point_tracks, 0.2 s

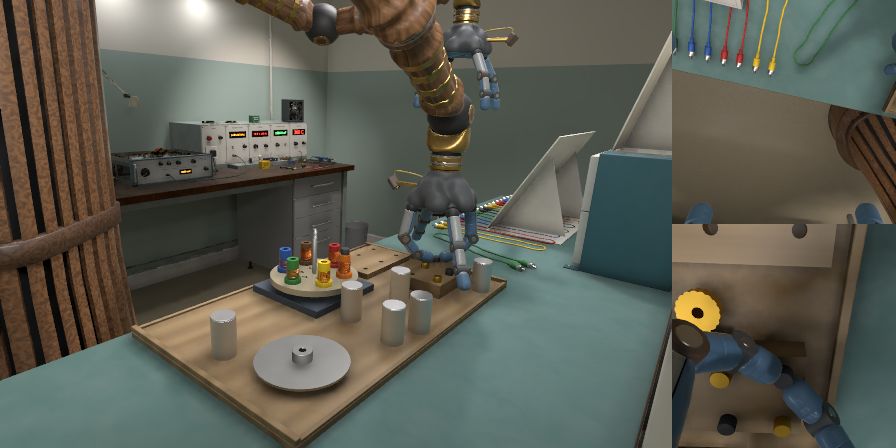R 198 73 876, -3 97 26, 99 0 12, 10, tips 0 -16 162, 140 0 163, 0 13 162, -136 0 166. L 303 -302 1108, -3 96 26, 31 26 -91, 195, tips 0 110 179, 110 0 179, 0 -110 179, -110 0 179. Camera 330, 3 -96 -26
0: (441.2, 200.6, 0.845)
1: (428.2, 260.3, 0.874)
2: (443.0, 260.2, 0.878)
3: (0.000, -0.016, 0.162)
4: (0.140, 0.000, 0.163)
5: (0.000, 0.013, 0.162)
6: (-0.136, 0.000, 0.166)
10: (461.9, 50.1, 1.076)
11: (483.5, 102.1, 1.009)
12: (434.6, 101.2, 1.206)
13: (0.000, 0.110, 0.179)
14: (0.110, 0.000, 0.179)
15: (0.000, -0.110, 0.179)
16: (-0.110, 0.000, 0.179)

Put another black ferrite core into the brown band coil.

0: (441.1, 200.4, 0.845)
1: (430.7, 260.2, 0.875)
2: (440.5, 260.1, 0.878)
3: (0.000, -0.010, 0.159)
4: (0.132, 0.000, 0.169)
5: (0.000, 0.006, 0.157)
6: (-0.131, 0.000, 0.170)
10: (461.8, 50.0, 1.076)
11: (483.4, 102.0, 1.010)
12: (434.5, 101.1, 1.207)
